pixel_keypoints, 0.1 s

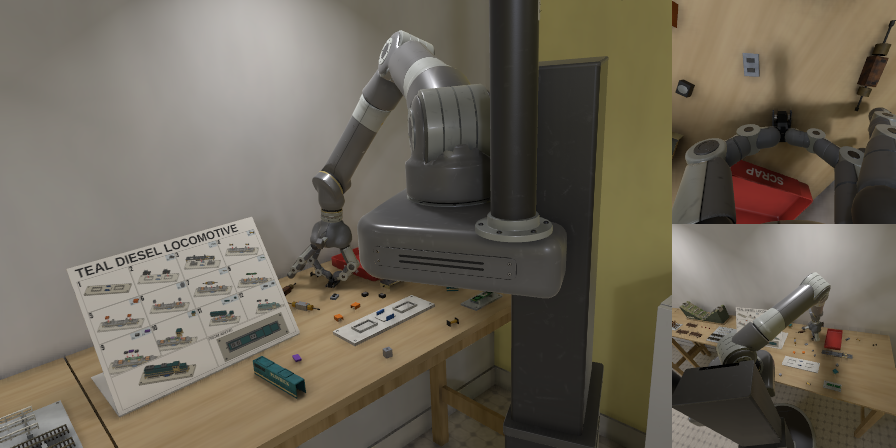R -12 152 1491, 0 94 33, -93 -13 36, 5, tips 0 -17 158, 30 113 166, 0 11 160, -30 114 166. Base. Camera 596, -9 -95 -29

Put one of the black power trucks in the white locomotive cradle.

R495518499498577500492576498t500503499i500499501m500495498r500499501 B500500500
